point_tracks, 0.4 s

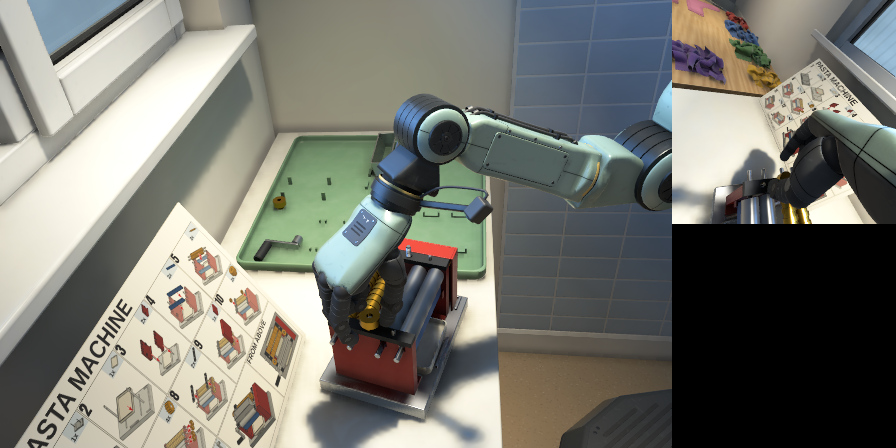R 40 130 774, 11 80 59, -85 38 -36, 20, tips 20 27 149, 20 81 150, 8 52 89, -14 48 80. Base. Camera 720, -11 -80 -59
0: (357.9, 252.1, 0.703)
1: (378.9, 317.5, 0.781)
2: (352.8, 331.3, 0.767)
3: (0.020, 0.027, 0.149)
4: (0.020, 0.081, 0.150)
5: (0.008, 0.052, 0.089)
6: (-0.014, 0.048, 0.080)
base: (0.000, 0.000, 0.000)

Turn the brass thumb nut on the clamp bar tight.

0: (371.9, 240.1, 0.717)
1: (389.6, 306.5, 0.794)
2: (367.1, 318.3, 0.781)
3: (0.020, 0.031, 0.148)
base: (0.000, 0.000, 0.001)
